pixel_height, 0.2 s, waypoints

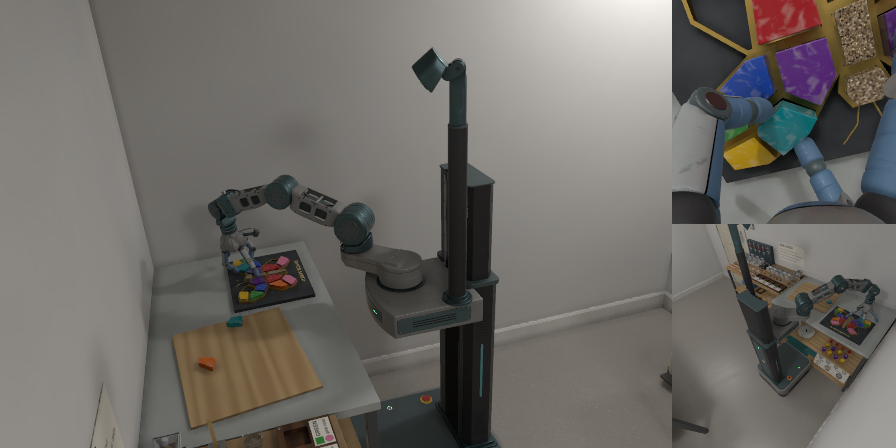R -442 1000 1916, 13 99 11, -78 17 -61, 36, tips 0 -27 157, 115 0 145, 0 28 157, -115 0 145. Base. Camera 1042, -3 41 91, 100 8 0

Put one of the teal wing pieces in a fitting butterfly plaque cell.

R242265042500500500501t500499500i500500500m500502500r500500500 B500500500
